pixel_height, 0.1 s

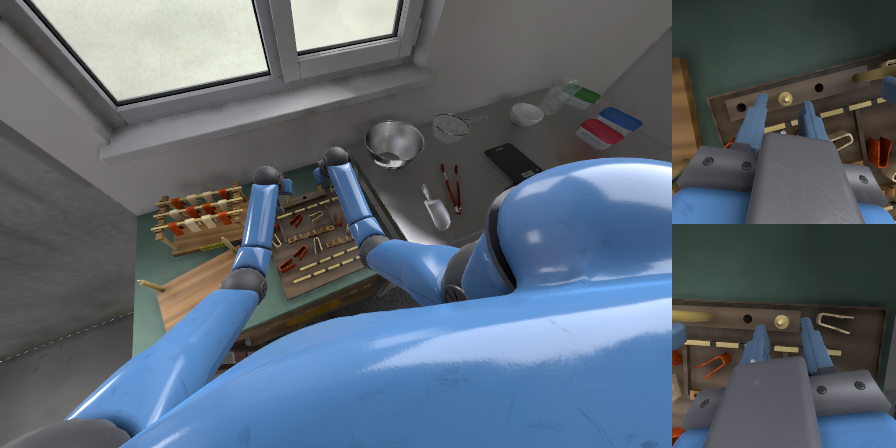R -63 701 616, -28 88 39, 81 0 58, 39. L -204 701 557, 0 88 48, 100 0 -1, 39. Base. Camera 827, 0 86 51, 100 0 0

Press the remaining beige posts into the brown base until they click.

R318182100 L285192100 B500500500
